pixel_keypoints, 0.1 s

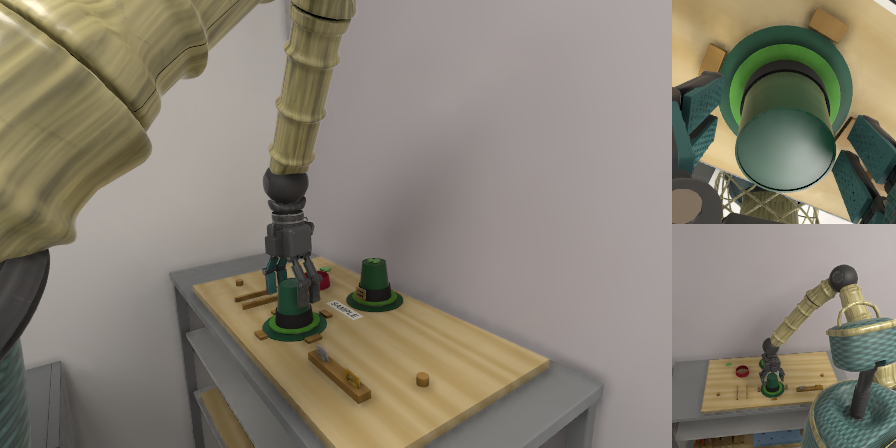R -90 144 828, 3 98 22, 71 13 -70, 92. Base. Camera 411, -3 -97 -22

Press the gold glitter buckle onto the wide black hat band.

R454489471441566474475586470 B500500500
